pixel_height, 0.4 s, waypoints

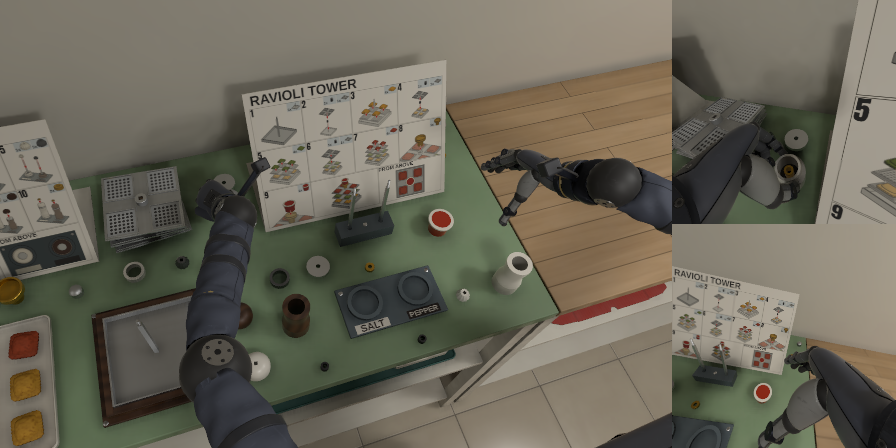R 352 793 563, -42 91 -4, -10 0 100, 96, tips 15 -12 123, 21 106 124, 4 106 125, -13 107 122, -28 104 102. L -151 982 644, 24 89 38, 85 0 -52, 24, tips 15 -19 124, 15 -72 125, 6 -44 73, -10 -40 65, -21 -39 58. Base. Camera 1015, 6 85 52, 100 -7 0

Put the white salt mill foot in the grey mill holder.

R496191223t500500500i500500500m500500500r500500500l500500500 L231197047500500500484t502478494i503522494m500500496r500500496l501499497
